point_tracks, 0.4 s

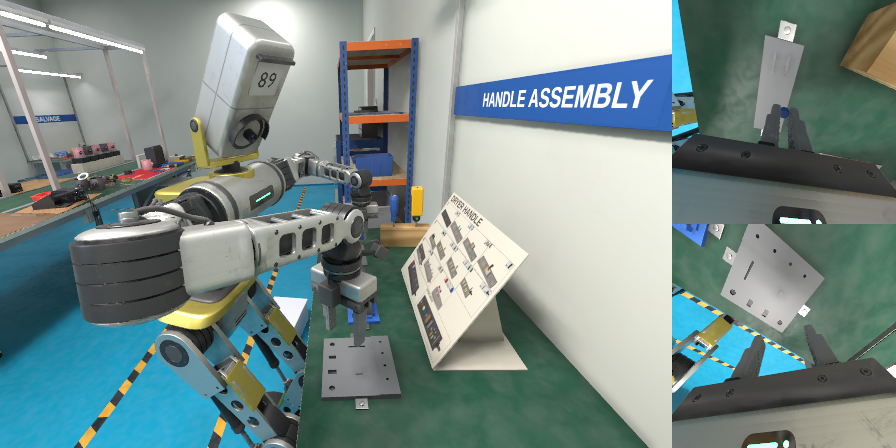R 16 193 575, 4 93 35, 75 20 -63, 56. L 94 43 1140, 4 93 36, 100 -4 -1, 12. Base. Camera 524, -4 -94 -35
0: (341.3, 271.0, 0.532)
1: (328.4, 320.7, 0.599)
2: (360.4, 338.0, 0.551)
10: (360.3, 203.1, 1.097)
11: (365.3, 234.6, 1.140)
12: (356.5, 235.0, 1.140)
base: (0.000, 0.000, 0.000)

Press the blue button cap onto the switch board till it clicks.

0: (341.3, 271.1, 0.532)
1: (328.4, 320.7, 0.599)
2: (360.4, 338.1, 0.551)
10: (359.3, 211.9, 1.000)
11: (364.0, 246.1, 1.043)
12: (355.9, 246.5, 1.043)
